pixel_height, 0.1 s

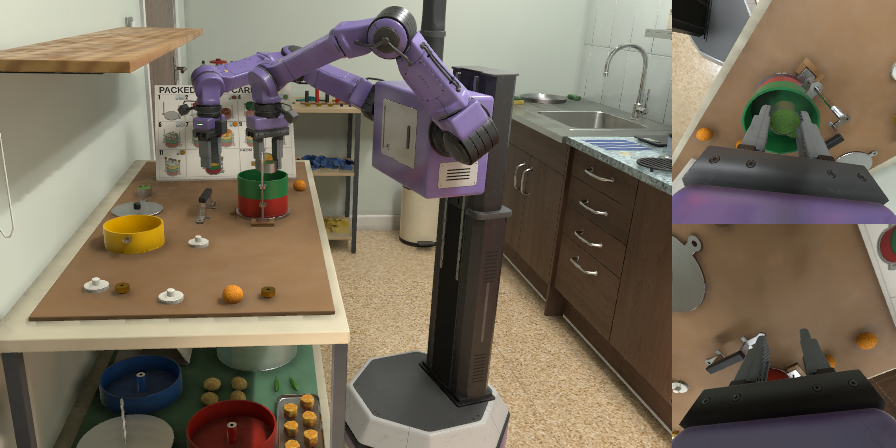R -331 424 1714, 0 100 -1, 31 1 95, 44. L -159 392 1560, 1 100 0, -81 1 -58, 38. Base. Camera 536, 1 33 94, 100 -2 0

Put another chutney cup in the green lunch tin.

R210160112500500500500 L268182097501500501499 B500500500
